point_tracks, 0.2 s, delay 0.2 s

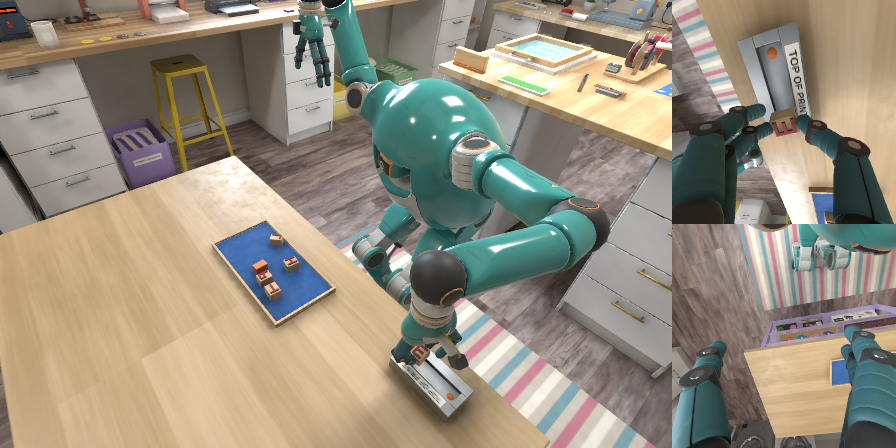R -70 -420 1057, -3 75 66, 53 57 -63, 126, tips 0 -75 146, 12 74 147, -12 74 147. L 152 226 671, 9 67 74, -92 34 -20, 29, tips 0 22 146, 12 -28 147, -12 -19 147. Base. Camera 686, 3 -75 -66
0: (308.8, 23.5, 0.978)
1: (297.2, 62.9, 1.103)
2: (322.9, 79.9, 1.011)
3: (0.000, -0.075, 0.146)
4: (0.012, 0.074, 0.147)
5: (-0.012, 0.074, 0.147)
10: (428.2, 318.9, 0.582)
11: (409.6, 357.6, 0.666)
12: (433.8, 346.4, 0.676)
13: (0.000, 0.022, 0.146)
14: (0.012, -0.028, 0.147)
15: (-0.012, -0.019, 0.147)
base: (0.000, 0.000, 0.000)

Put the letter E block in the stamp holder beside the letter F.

0: (308.7, 23.5, 0.978)
1: (297.2, 62.9, 1.103)
2: (322.9, 79.9, 1.011)
10: (431.8, 331.6, 0.581)
11: (418.4, 365.9, 0.668)
12: (435.4, 358.2, 0.673)
13: (0.000, 0.016, 0.145)
15: (-0.012, -0.009, 0.144)
